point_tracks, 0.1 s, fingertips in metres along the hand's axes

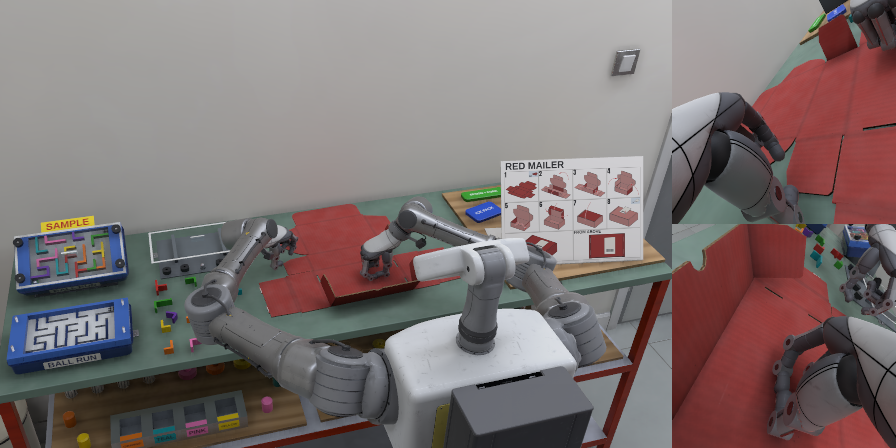R 111 152 2018, -1 82 57, -99 7 -12, 0, tips 19 44 116, 26 54 115, 7 49 67, -11 46 60. L -143 100 2028, 15 68 72, -58 65 -49, 16, tips 16 -28 123, 17 -74 124, 7 -46 80, -11 -44 71. Base. Camera 1274, 1 -82 -57
0: (376.2, 242.5, 1.949)
1: (377.8, 276.3, 2.019)
2: (370.8, 276.9, 2.017)
3 thumb: (0.019, 0.044, 0.116)
4 index: (0.026, 0.054, 0.115)
5 middle: (0.007, 0.049, 0.067)
6 ring: (-0.011, 0.046, 0.060)
10: (275.8, 229.9, 1.942)
11: (280.9, 262.4, 2.019)
12: (288.6, 253.9, 2.037)
13 thumb: (0.016, -0.028, 0.123)
14 index: (0.017, -0.074, 0.124)
15 middle: (0.007, -0.046, 0.080)
16 ring: (-0.011, -0.044, 0.071)
base: (0.000, 0.000, 0.000)

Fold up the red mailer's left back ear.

0: (376.2, 246.7, 1.956)
1: (377.6, 280.3, 2.026)
2: (370.7, 280.9, 2.023)
3 thumb: (0.021, 0.053, 0.113)
4 index: (0.024, 0.051, 0.115)
5 middle: (0.007, 0.048, 0.068)
10: (275.9, 230.7, 1.944)
11: (280.7, 263.0, 2.022)
12: (288.4, 254.6, 2.039)
14 index: (0.017, -0.073, 0.123)
15 middle: (0.007, -0.047, 0.080)
16 ring: (-0.011, -0.043, 0.071)
